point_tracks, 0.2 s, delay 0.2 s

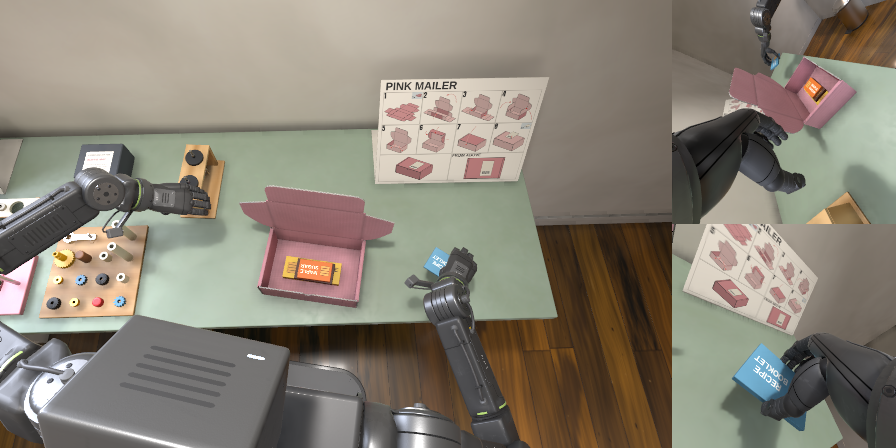R 268 102 956, 7 19 98, 54 -83 12, 52, tips 12 5 104, 18 69 105, 3 70 105, -11 70 102, -23 66 91. L -325 -31 894, 4 9 100, -100 -4 4, 50, tips 12 -8 105, 17 -71 105, 3 -71 106, -10 -71 102, -23 -72 92. Base. Camera 1042, 0 -39 -92
0: (458.7, 261.0, 0.838)
1: (439.5, 278.6, 0.951)
2: (455.0, 253.0, 0.960)
3: (0.012, 0.005, 0.104)
4: (0.018, 0.069, 0.105)
5: (0.003, 0.070, 0.105)
6: (-0.011, 0.070, 0.102)
7: (-0.023, 0.066, 0.091)
10: (164.6, 201.5, 0.774)
11: (174.2, 208.5, 0.895)
12: (205.0, 209.8, 0.892)
13: (0.012, -0.008, 0.105)
14: (0.017, -0.071, 0.105)
15: (0.003, -0.071, 0.106)
16: (-0.010, -0.071, 0.102)
17: (-0.023, -0.072, 0.092)
base: (0.000, 0.000, 0.000)

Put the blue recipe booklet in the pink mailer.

0: (396.7, 263.9, 0.831)
1: (387.0, 277.8, 0.946)
2: (396.7, 255.5, 0.952)
3: (0.014, 0.028, 0.102)
4: (0.017, 0.057, 0.103)
5: (0.003, 0.063, 0.104)
6: (-0.011, 0.066, 0.102)
7: (-0.023, 0.065, 0.091)
10: (164.0, 201.7, 0.774)
11: (173.6, 208.7, 0.895)
12: (204.5, 210.0, 0.892)
13: (0.012, -0.009, 0.104)
15: (0.003, -0.071, 0.105)
